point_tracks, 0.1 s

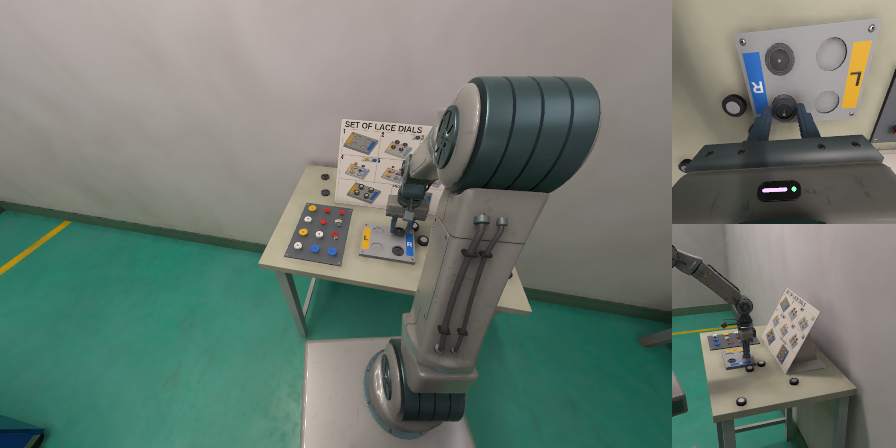R 204 17 715, 1 67 74, -98 -14 13, 36. Base. Camera 582, 0 -67 -74
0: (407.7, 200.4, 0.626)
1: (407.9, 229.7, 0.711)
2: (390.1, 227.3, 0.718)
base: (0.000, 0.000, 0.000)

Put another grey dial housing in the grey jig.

0: (407.4, 201.7, 0.629)
1: (406.8, 230.7, 0.715)
2: (390.5, 228.4, 0.722)
base: (0.000, 0.000, -0.001)
